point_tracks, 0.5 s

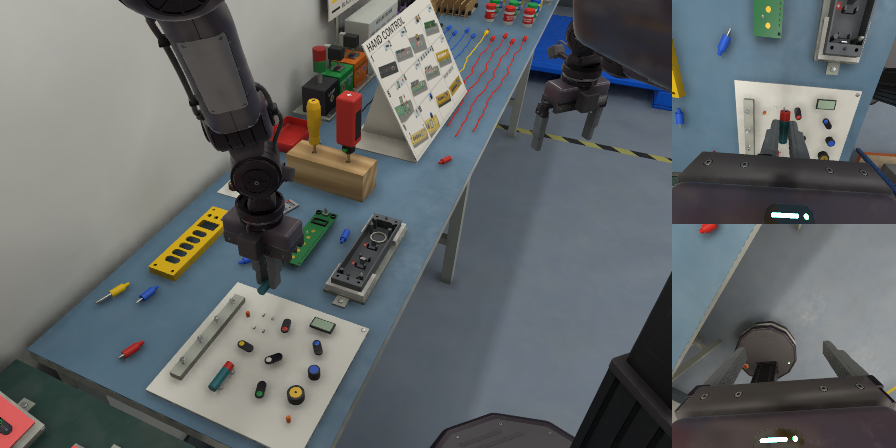R 450 -171 1090, 1 78 63, 94 -22 25, 110. L -107 85 867, 0 78 63, 90 27 -34, 13. Base. Camera 1493, -1 -78 -63
0: (577.7, 80.0, 1.015)
1: (533.7, 142.7, 1.074)
2: (588.7, 131.2, 1.107)
10: (260.6, 217.3, 0.792)
11: (276.4, 279.8, 0.862)
12: (258.6, 273.6, 0.873)
base: (0.000, 0.000, 0.000)

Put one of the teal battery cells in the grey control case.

0: (577.6, 79.9, 1.016)
1: (533.5, 142.5, 1.075)
2: (588.5, 131.1, 1.108)
10: (321.1, 180.7, 0.829)
11: (328.1, 242.6, 0.901)
12: (317.1, 239.2, 0.907)
